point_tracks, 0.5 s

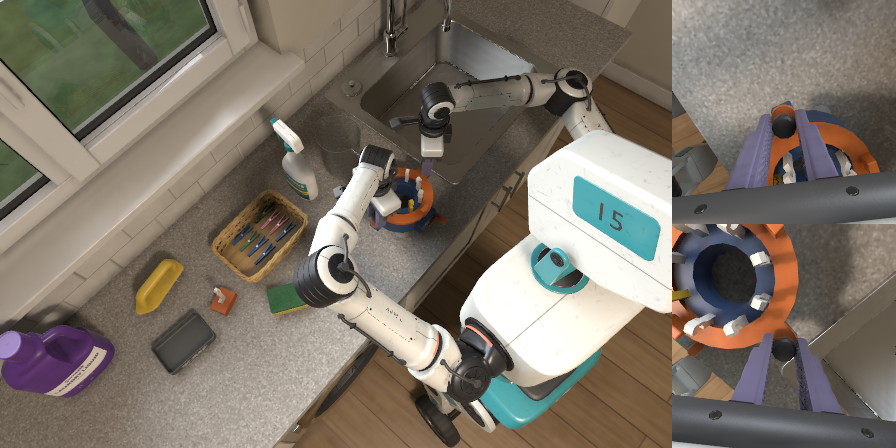R 233 -152 1264, 8 42 91, 6 -91 41, 25. L 100 -16 1212, 7 42 91, -52 -76 39, 27. Base. Camera 1211, -8 -42 -91
0: (429.6, 137.6, 1.155)
1: (425.3, 171.8, 1.254)
2: (424.9, 156.7, 1.273)
10: (375.4, 193.7, 1.103)
11: (370.2, 209.3, 1.221)
12: (380.6, 223.6, 1.203)
base: (0.000, 0.000, 0.000)

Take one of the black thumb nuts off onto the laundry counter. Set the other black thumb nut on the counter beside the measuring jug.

0: (429.5, 137.6, 1.155)
1: (423.9, 174.3, 1.251)
2: (426.2, 154.4, 1.276)
10: (375.5, 193.8, 1.103)
11: (370.4, 207.5, 1.223)
12: (380.5, 225.5, 1.201)
